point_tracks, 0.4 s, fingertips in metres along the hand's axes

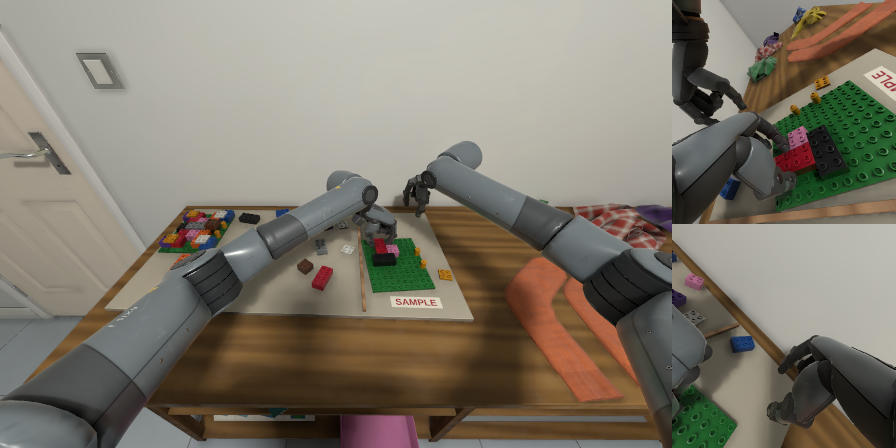R 242 -52 732, -1 79 61, -20 -60 77, 27, tips 17 17 124, 26 76 125, 6 43 75, -13 40 66. L 128 53 696, 1 79 61, -96 18 -21, 13, tips 16 -27 123, 25 -67 124, 6 -45 64, -14 -42 57. Base. Head 3 38. Camera 507, 0 -79 -61
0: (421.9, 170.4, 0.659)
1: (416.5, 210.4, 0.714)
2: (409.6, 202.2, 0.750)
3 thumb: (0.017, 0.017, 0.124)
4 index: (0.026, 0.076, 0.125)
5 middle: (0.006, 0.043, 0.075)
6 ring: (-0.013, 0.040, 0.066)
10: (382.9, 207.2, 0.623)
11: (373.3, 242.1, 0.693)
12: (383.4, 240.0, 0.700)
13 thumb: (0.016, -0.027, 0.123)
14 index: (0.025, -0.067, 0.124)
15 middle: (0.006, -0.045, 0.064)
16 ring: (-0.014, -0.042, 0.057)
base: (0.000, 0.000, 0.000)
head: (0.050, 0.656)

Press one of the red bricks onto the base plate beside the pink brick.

0: (421.8, 170.6, 0.661)
1: (416.4, 210.5, 0.716)
2: (409.5, 202.4, 0.752)
10: (382.3, 211.1, 0.631)
11: (374.5, 245.1, 0.701)
12: (380.7, 243.8, 0.705)
13 thumb: (0.016, -0.035, 0.121)
14 index: (0.024, -0.059, 0.122)
16 ring: (-0.013, -0.042, 0.057)
